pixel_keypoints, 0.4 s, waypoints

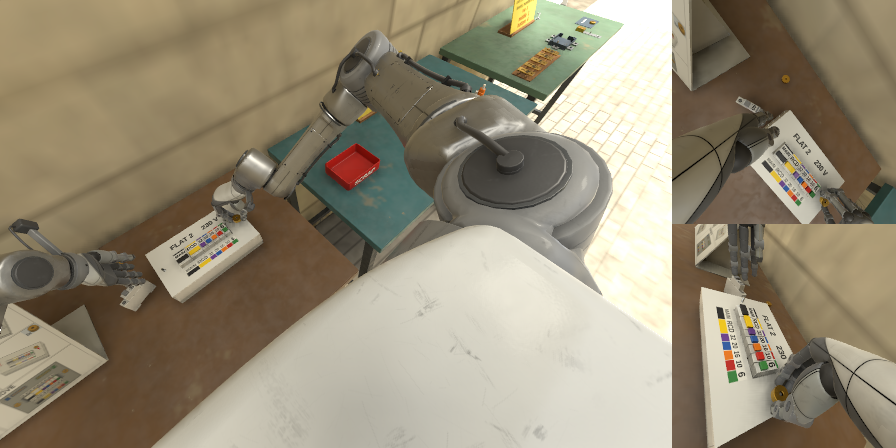R -305 -22 811, 0 53 85, -100 -6 4, 20, tips 15 32 135, 26 69 136, 7 68 136, -11 44 71. L -448 54 629, 54 -37 76, 53 -55 -64, 40, tips 30 -104 101, 29 -155 104, 5 -166 111, -19 -156 105. Base. Head -43 58. Camera 759, 0 -52 -85

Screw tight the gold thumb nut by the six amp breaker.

R386451500403488500397487499t501512496i499492498m500493497r500500497 L248570499312522496311542503t500500500i500500500m500501501r500500500 B500500500 E498500
